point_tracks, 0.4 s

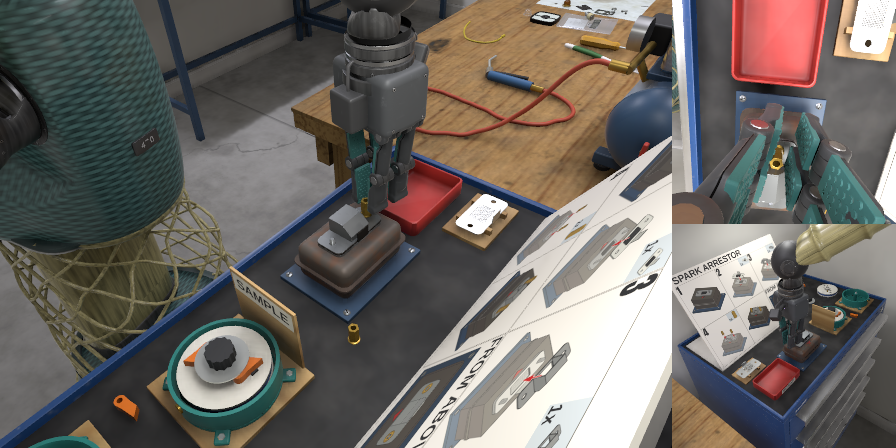R 49 -42 561, 6 74 67, 61 50 -61, 14. Camera 438, -5 -74 -67
0: (378.5, 85.8, 0.481)
1: (368.6, 178.3, 0.571)
2: (389.1, 192.3, 0.550)

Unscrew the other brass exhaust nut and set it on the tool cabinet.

0: (385.0, 89.4, 0.473)
1: (382.0, 184.0, 0.561)
2: (386.2, 195.2, 0.546)
